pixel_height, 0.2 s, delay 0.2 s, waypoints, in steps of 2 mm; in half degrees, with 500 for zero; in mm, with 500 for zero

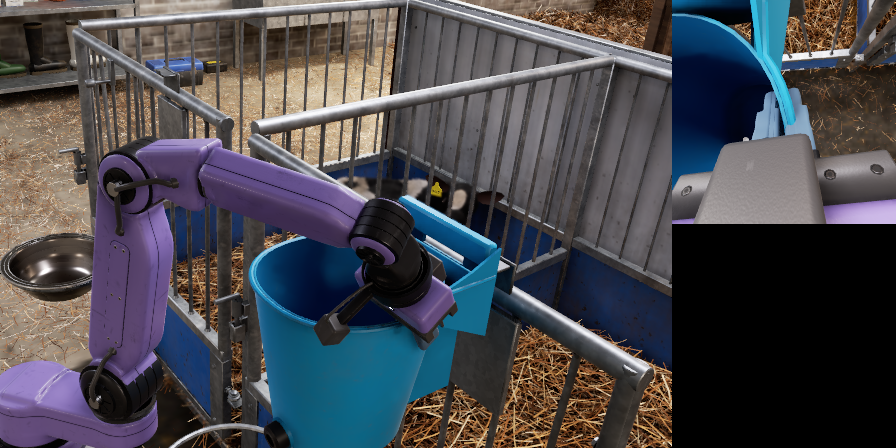R 130 486 693, 31 83 47, 70 13 -70, 8. Camera 1725, 3 46 89, 100 -7 0

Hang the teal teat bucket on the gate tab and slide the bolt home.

R439347613502500501492
